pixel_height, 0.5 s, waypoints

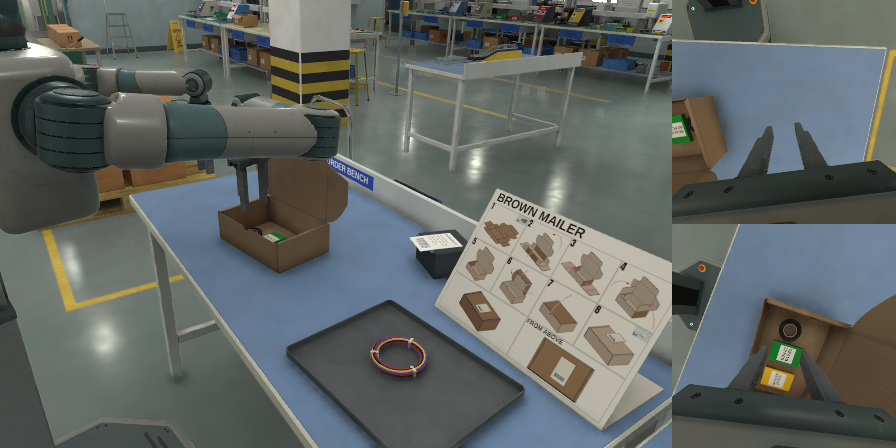R -215 563 1296, 0 100 0, 60 0 80, 60. L -396 543 1516, 0 100 -1, -69 1 73, 40. Base. Camera 684, 1 43 90, 100 -1 0

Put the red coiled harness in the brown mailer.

R274220124500501500486 L205167142500500500500 B500500500
